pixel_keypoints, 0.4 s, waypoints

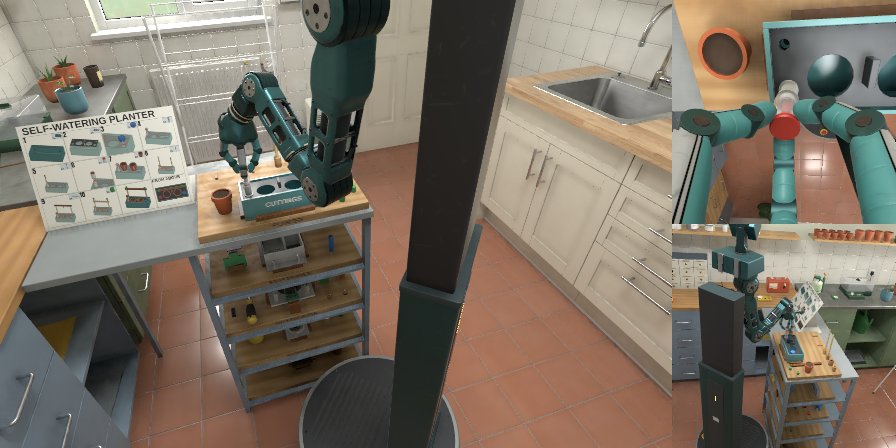R -245 -144 1017, -4 76 65, 96 21 -18, 17, tips 0 -16 151, 15 9 152, -15 9 152. Base. Camera 661, -4 -79 -61

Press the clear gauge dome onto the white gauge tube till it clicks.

R403363508404422507412425509t500519489i474486482m526486482 B500500500
